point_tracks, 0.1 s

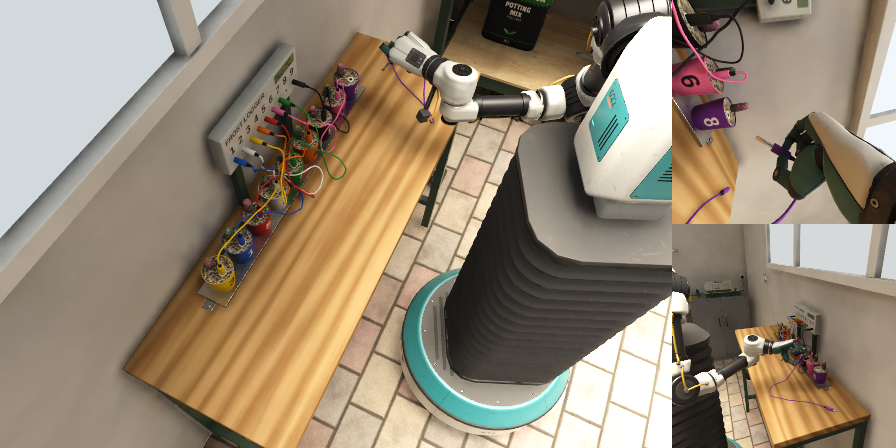R 145 -424 1298, -16 -43 89, -84 -41 -35, 1, tips 19 35 106, 18 57 108, 7 45 62, -10 43 55, -22 42 50. Base. Camera 1064, -1 -51 -86
0: (407.1, 59.3, 1.191)
1: (397.0, 54.4, 1.302)
2: (390.1, 49.9, 1.294)
3: (0.019, 0.035, 0.106)
4: (0.018, 0.057, 0.108)
5: (0.007, 0.045, 0.062)
6: (-0.010, 0.043, 0.055)
7: (-0.022, 0.042, 0.050)
base: (0.000, 0.000, 0.000)

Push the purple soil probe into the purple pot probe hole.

0: (403.7, 61.6, 1.187)
1: (391.0, 53.0, 1.293)
2: (383.8, 50.6, 1.286)
3: (0.019, 0.045, 0.100)
4: (0.021, 0.046, 0.100)
7: (-0.021, 0.041, 0.051)
